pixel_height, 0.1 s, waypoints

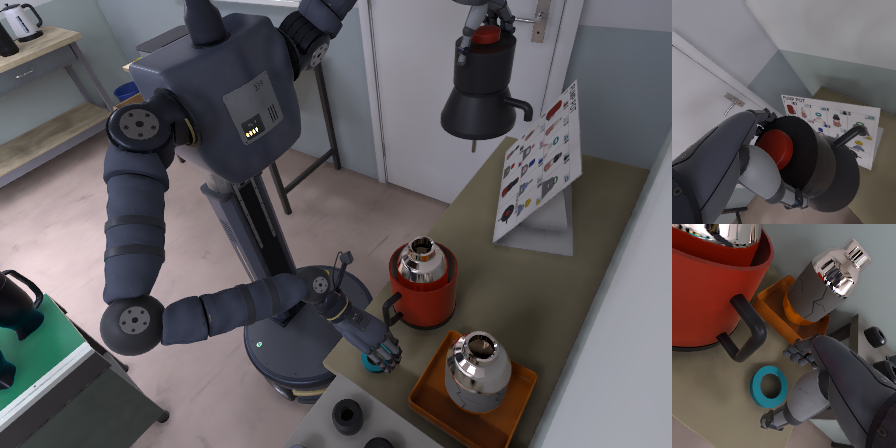R -51 806 426, 0 100 1, 87 0 -49, 88, tips 15 -4 124, 21 98 126, 4 98 125, -12 99 122, -28 99 105. L 237 355 806, 0 100 0, -85 0 -53, 96, tips 15 8 123, 21 -114 118, 4 -112 123, -13 -108 121, -29 -106 101. Camera 860, -12 70 71, 99 17 0

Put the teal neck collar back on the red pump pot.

R374348044500500500498t500502500i500498500m500498500r500499500l500499501 L482048506500499500495t501449498i498529506m501527502r501503501l500500500
